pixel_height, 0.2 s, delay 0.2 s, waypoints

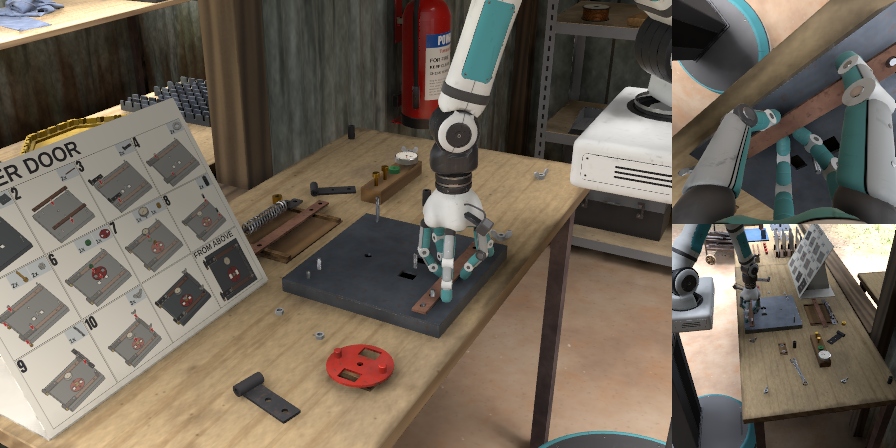R 182 664 1162, 3 100 -3, -85 4 53, 22, tips 0 -20 147, 89 -29 145, 12 14 146, -11 14 146, -89 -29 145. Base. Camera 704, -1 44 90, 100 3 0

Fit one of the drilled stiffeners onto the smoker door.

R452268040500500500498t500499500i500500500m500500500r500500500l499500500 B500500500
